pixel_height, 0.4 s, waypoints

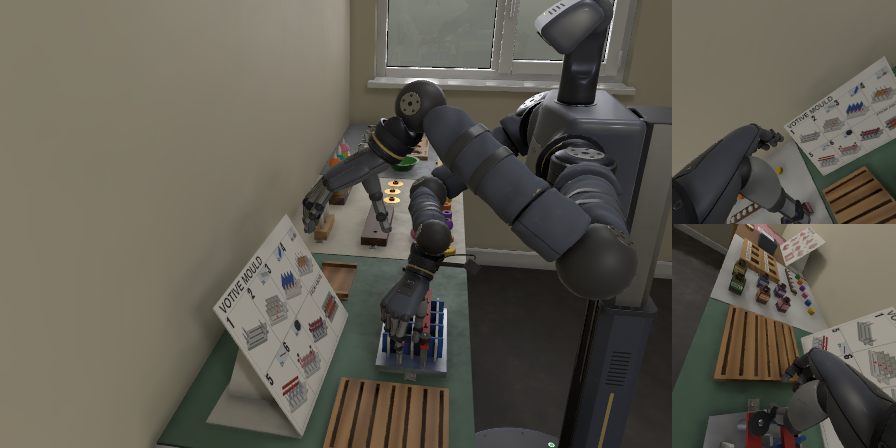R 141 719 1004, 0 100 0, -64 0 -77, 21, tips 19 23 124, 15 74 125, 7 44 74, -10 40 66, -21 39 59. L 18 387 860, 0 100 0, 98 0 -17, 96, tips 15 12 123, 21 -106 124, 4 -106 125, -13 -107 122, -28 -104 102. Base. Camera 813, 0 41 91, 100 1 0

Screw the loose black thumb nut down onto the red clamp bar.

R420334091500500500496t496503500i500494499m500500500r500500500l499500499 L348222426 B500500500
